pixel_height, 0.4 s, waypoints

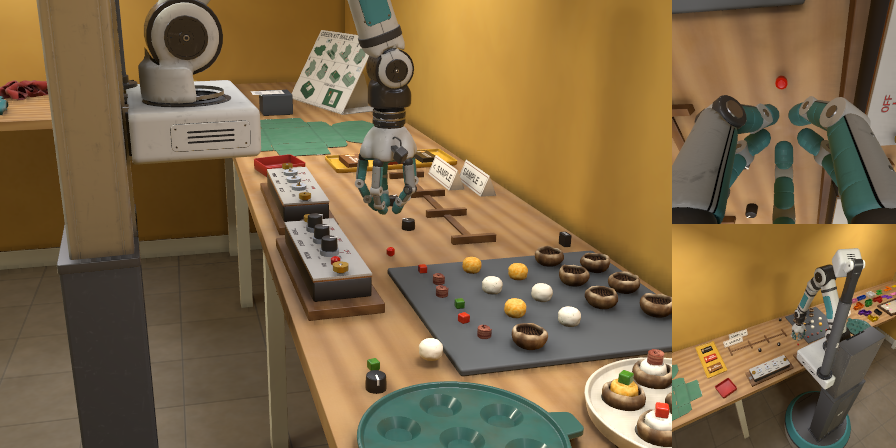R 94 429 1367, 0 100 1, -70 0 71, 25, tips 0 -21 147, 20 -6 146, 13 17 146, -12 16 147, -20 -7 146. Base. Camera 528, 0 32 95, 100 1 0

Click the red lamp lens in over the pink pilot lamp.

R391214080499498500501t500499500i501500500m500500500r500500500l500500500 B500500500
